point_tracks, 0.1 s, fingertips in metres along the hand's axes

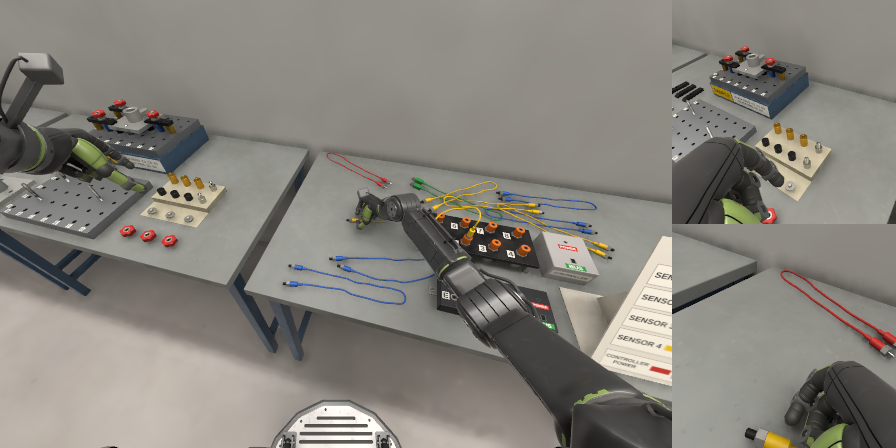R 65 -14 828, -47 57 67, 4 -75 66, 14, tips 17 27 106, 17 67 108, 6 43 74, -10 40 66, -21 39 60. L -362 -88 456, 36 37 86, 64 57 -51, 48, tips 15 -4 124, 15 -90 125, 7 -44 75, -10 -40 66, -21 -39 59. Base. Head 0 48. Camera 619, 0 -67 -75
0: (377.0, 194.8, 0.747)
1: (355.3, 222.6, 0.817)
2: (355.2, 215.0, 0.839)
3 thumb: (0.017, 0.027, 0.106)
4 index: (0.017, 0.067, 0.108)
5 middle: (0.006, 0.043, 0.074)
6 ring: (-0.010, 0.040, 0.066)
7 little: (-0.021, 0.039, 0.060)
10: (40.4, 127.2, 0.353)
11: (135.9, 183.1, 0.439)
12: (126.7, 165.0, 0.474)
13 thumb: (0.015, -0.004, 0.124)
14 index: (0.015, -0.090, 0.125)
15 middle: (0.007, -0.044, 0.075)
16 ring: (-0.010, -0.040, 0.066)
17 little: (-0.021, -0.039, 0.059)
base: (0.000, 0.000, 0.000)
head: (0.000, 0.839)

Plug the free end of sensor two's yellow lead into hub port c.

0: (376.9, 195.4, 0.749)
1: (355.3, 223.1, 0.818)
2: (355.2, 215.4, 0.841)
5 middle: (0.006, 0.044, 0.074)
6 ring: (-0.010, 0.040, 0.065)
7 little: (-0.021, 0.039, 0.059)
10: (40.5, 127.2, 0.353)
11: (135.9, 183.1, 0.439)
12: (126.7, 165.1, 0.474)
17 little: (-0.021, -0.040, 0.060)
head: (-0.001, 0.837)
